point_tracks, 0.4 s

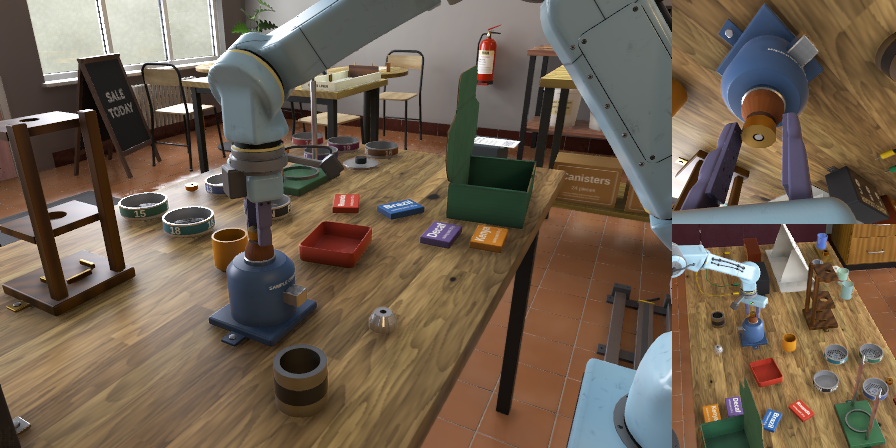R -93 13 656, 0 92 38, 44 34 -83, 36. Camera 401, -1 -92 -39
0: (256.7, 141.5, 0.610)
1: (255.5, 225.8, 0.679)
2: (269.8, 241.5, 0.632)

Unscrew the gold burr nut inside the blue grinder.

0: (243.0, 142.4, 0.610)
1: (261.9, 226.4, 0.679)
2: (237.1, 242.5, 0.632)
